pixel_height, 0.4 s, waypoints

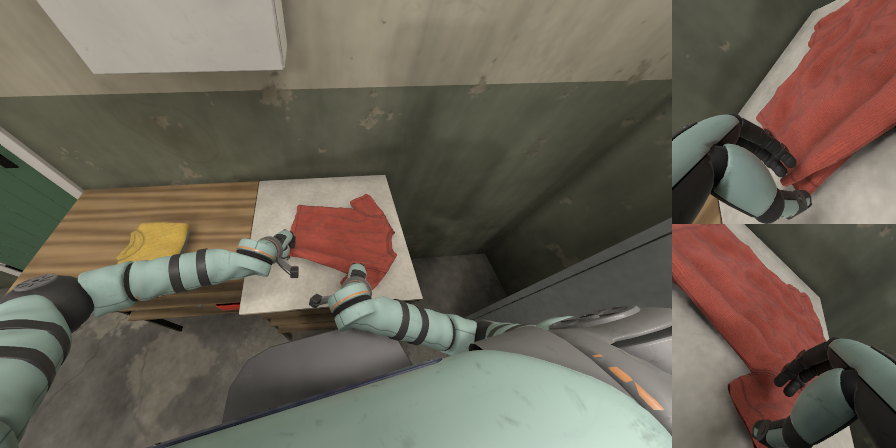R 55 585 216, 2 100 6, 29 -6 96, 35, tips 13 15 104, 18 63 105, 3 63 105. L -128 582 312, 2 100 8, -18 8 -98, 23, tips 12 -21 104, 17 -57 105, 4 -57 105. Base. Head -14 52. Camera 623, 1 82 57, 100 -1 0

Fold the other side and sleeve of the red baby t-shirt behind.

R351283032501510500501t500500500i500499500m500500500 L289251035501501500499t500500500i500499500m500500500 B500500500 E500500
